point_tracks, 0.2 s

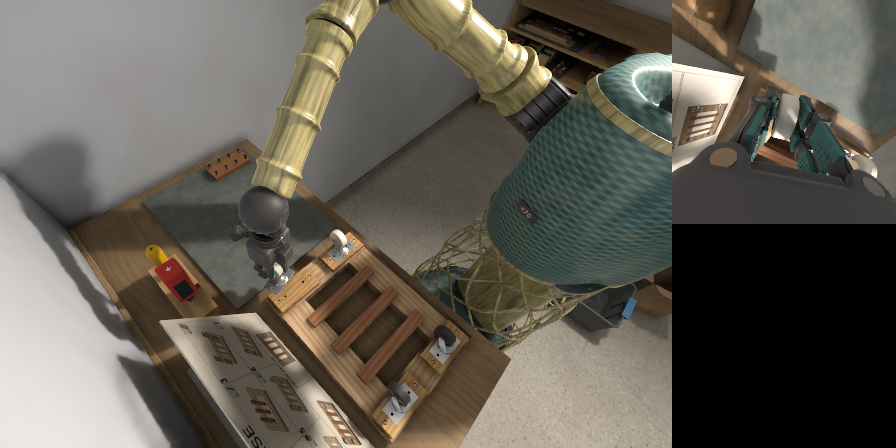R -150 107 742, -10 57 81, 49 -69 54, 26. Base. Camera 1652, 8 -57 -81
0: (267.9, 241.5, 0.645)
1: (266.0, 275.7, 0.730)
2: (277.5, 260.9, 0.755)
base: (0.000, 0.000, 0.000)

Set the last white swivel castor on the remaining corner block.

0: (279.7, 241.6, 0.641)
1: (279.4, 271.1, 0.734)
2: (285.7, 265.5, 0.744)
